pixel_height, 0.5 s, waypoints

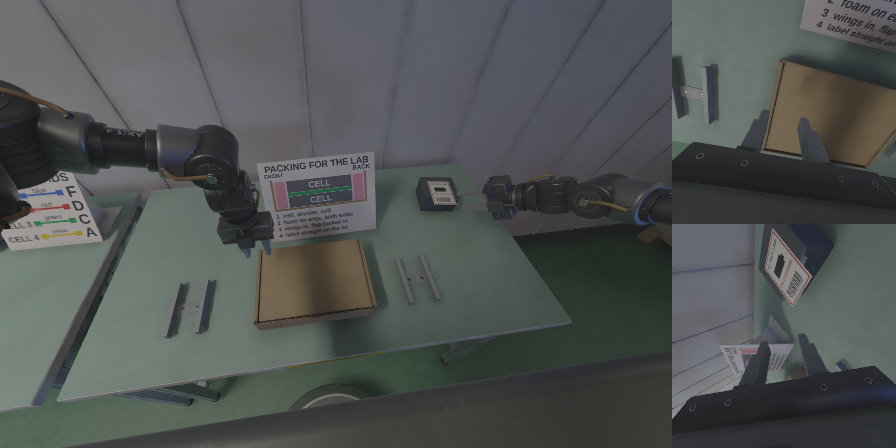R 379 535 521, -60 61 52, 47 79 -39, 40. L -197 539 346, 1 100 0, 99 -1 14, 40. Camera 702, 0 78 63, 100 0 0

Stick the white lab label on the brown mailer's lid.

R452204102512535541500 L257250163
